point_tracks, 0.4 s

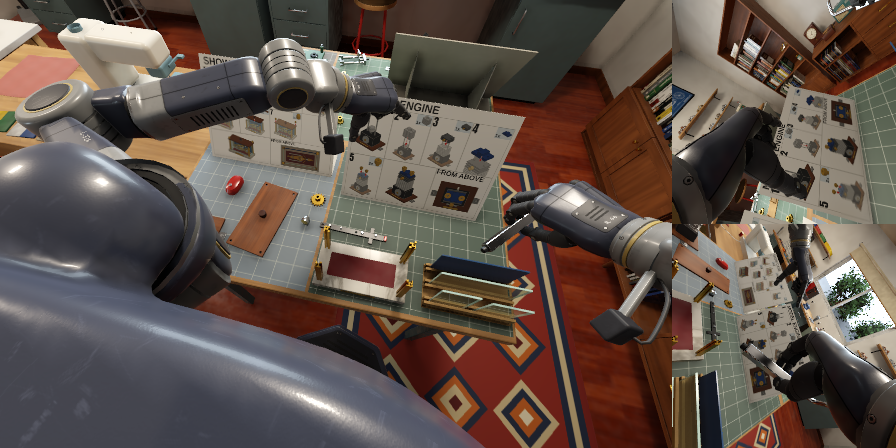R 308 0 435, 11 11 99, -60 -79 15, 11, tips 15 34 124, 24 60 125, 6 59 125, -10 43 56, -22 42 51. L 89 -200 540, 23 13 97, -93 33 18, 71, tips 15 12 123, 16 -105 124, 6 -44 74, -10 -40 66, -22 -39 59. Base. Head 29 62. Camera 705, 1 -47 -88
0: (580.2, 212.4, 0.317)
1: (527.9, 230.3, 0.433)
2: (514.8, 215.7, 0.438)
3: (0.015, 0.034, 0.124)
4: (0.024, 0.060, 0.125)
5: (0.006, 0.059, 0.125)
6: (-0.010, 0.043, 0.056)
7: (-0.022, 0.042, 0.051)
10: (373.4, 89.2, 0.424)
11: (357.7, 134.0, 0.548)
12: (400.1, 116.3, 0.532)
13: (0.015, 0.012, 0.123)
14: (0.016, -0.105, 0.124)
15: (0.006, -0.044, 0.074)
16: (-0.010, -0.040, 0.066)
17: (-0.022, -0.039, 0.059)
base: (0.000, 0.000, 0.000)
head: (0.505, 1.076)

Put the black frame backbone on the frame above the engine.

0: (580.4, 212.3, 0.317)
1: (525.6, 227.7, 0.434)
2: (517.1, 218.2, 0.437)
3: (0.015, 0.053, 0.118)
4: (0.023, 0.051, 0.122)
5: (0.005, 0.046, 0.119)
6: (-0.011, 0.043, 0.056)
7: (-0.021, 0.042, 0.051)
10: (369.9, 110.3, 0.452)
11: (360.3, 144.5, 0.573)
12: (387.7, 142.5, 0.561)
13: (0.015, -0.013, 0.112)
14: (0.015, -0.083, 0.115)
17: (-0.021, -0.039, 0.060)
